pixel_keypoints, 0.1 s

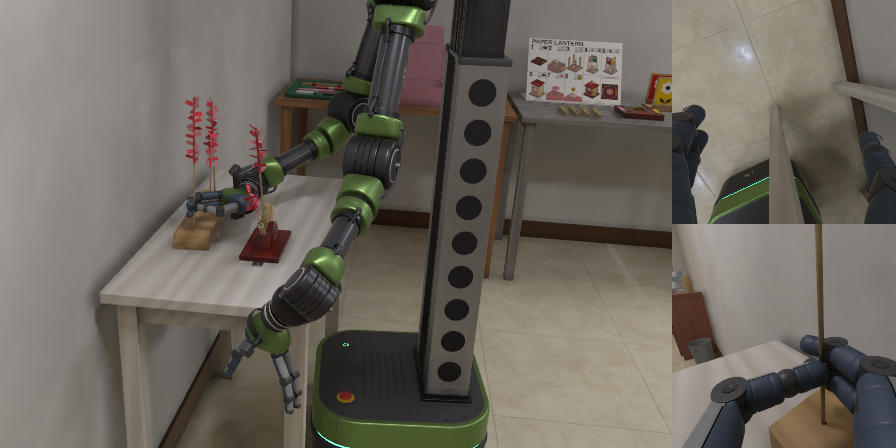R -307 -28 1591, -65 25 -72, -76 -30 58, 0, tips 0 22 122, 12 22 146, -12 23 146. L -140 302 1321, -16 92 35, -84 -31 44, 126, tips 0 75 145, 12 -74 147, -12 -74 147. Camera 1381, 4 -93 -36

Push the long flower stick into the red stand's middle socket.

R403462500367483499359478501t500501500i500487496m500489497 L432656500
